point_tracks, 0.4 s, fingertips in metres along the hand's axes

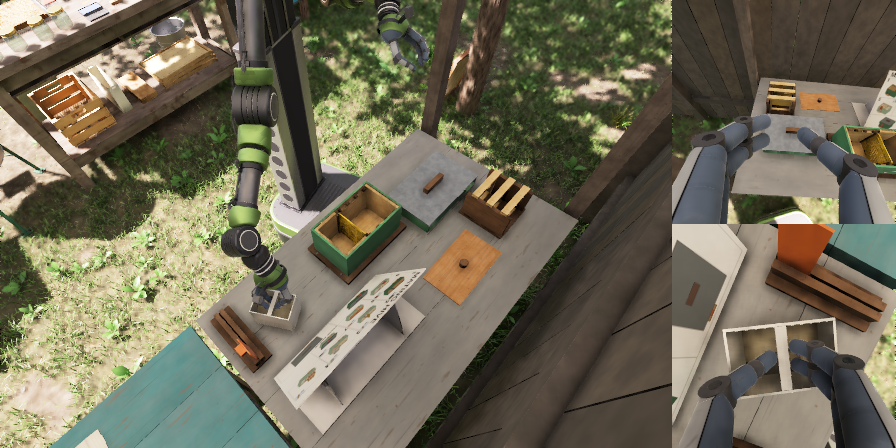R -175 219 1048, -7 72 69, -97 -22 13, 13, tips 0 -16 145, 12 14 147, -12 14 147. L 235 -469 1092, 62 78 14, -70 62 -35, 29, tips 0 23 146, 12 -22 147, -12 -22 147. Base. Camera 1090, -6 -54 -84
0: (269.8, 274.7, 0.966)
1: (277.6, 303.2, 1.046)
2: (266.3, 300.3, 1.050)
3 thumb: (0.000, -0.016, 0.145)
4 index: (0.012, 0.014, 0.147)
5 middle: (-0.012, 0.014, 0.147)
10: (391.5, 25.9, 1.075)
11: (410.7, 65.1, 1.084)
12: (421.3, 57.2, 1.101)
13 thumb: (0.000, 0.023, 0.146)
14 index: (0.012, -0.022, 0.147)
15 middle: (-0.012, -0.022, 0.147)
base: (0.000, 0.000, 0.000)

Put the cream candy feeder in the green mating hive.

0: (269.9, 274.7, 0.965)
1: (275.4, 302.6, 1.047)
2: (268.6, 300.8, 1.049)
3 thumb: (0.000, 0.003, 0.137)
4 index: (0.012, -0.002, 0.140)
5 middle: (-0.012, -0.002, 0.140)
10: (391.4, 25.9, 1.075)
11: (410.7, 65.1, 1.084)
12: (421.3, 57.1, 1.101)
13 thumb: (0.000, 0.024, 0.146)
14 index: (0.012, -0.023, 0.146)
15 middle: (-0.012, -0.023, 0.146)
